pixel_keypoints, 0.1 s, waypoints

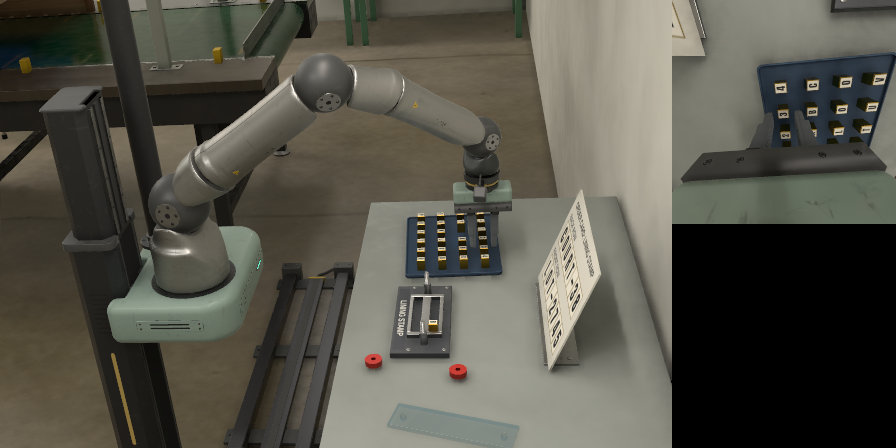R 295 32 1911, 9 88 46, -99 5 11, 30. Base. Camera 977, -9 -88 -46

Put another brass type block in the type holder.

R644450503 B500500500
